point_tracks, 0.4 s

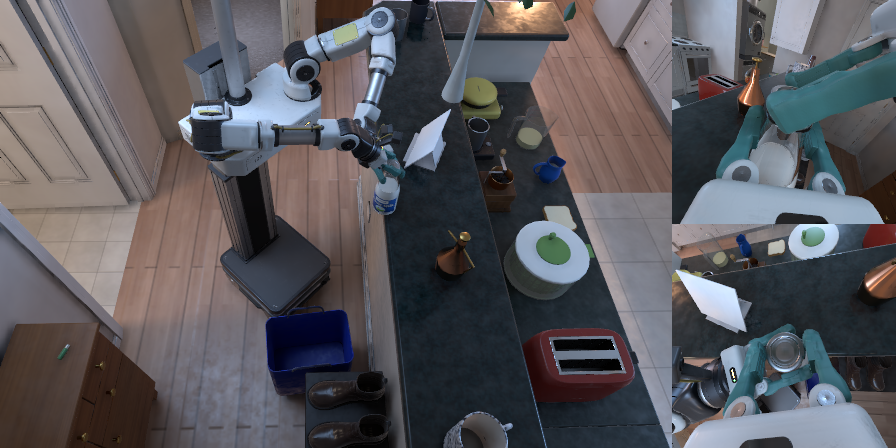R 153 -163 1265, 68 28 68, 20 82 -53, 41. L 155 -135 1297, 39 78 -50, -92 30 -24, 43. Camera 2340, 3 -55 -83
0: (363.5, 145.5, 1.183)
1: (388.6, 154.5, 1.281)
2: (394.6, 171.5, 1.248)
10: (372.2, 144.6, 1.357)
11: (380.5, 177.6, 1.290)
12: (400.6, 171.3, 1.305)

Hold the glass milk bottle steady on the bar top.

0: (363.2, 145.4, 1.183)
1: (387.2, 151.5, 1.287)
2: (395.3, 174.3, 1.243)
10: (372.0, 144.2, 1.356)
11: (381.9, 176.6, 1.289)
12: (399.0, 171.2, 1.302)
